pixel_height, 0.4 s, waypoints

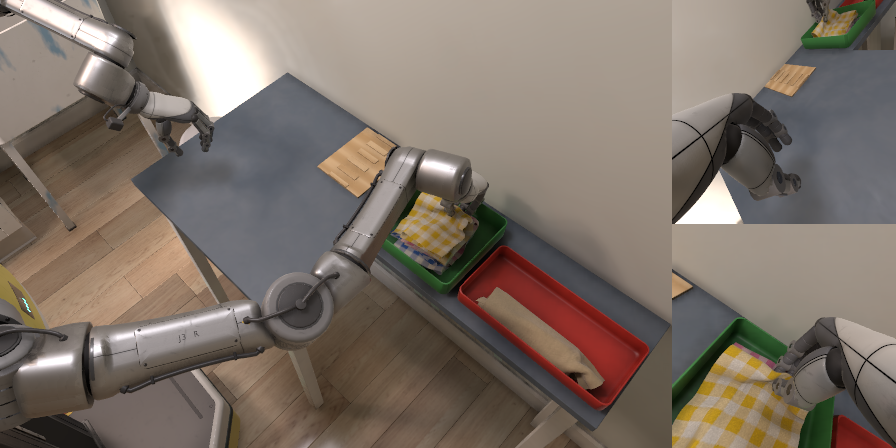R 184 906 637, -9 99 -5, 71 10 69, 0, tips 18 47 132, 24 62 135, 7 63 134, -11 58 131. L -381 831 783, 2 100 -7, -95 0 -31, 40, tips 14 -23 135, 25 -79 135, 6 -79 135, -11 -80 131. Base. Camera 968, -6 83 56, 100 7 0

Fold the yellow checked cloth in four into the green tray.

R454209058500500499500t501516493i498487495m500495498r500501500 L190147138500500500501t500500500i500501500m500500500r500500500 B500500500
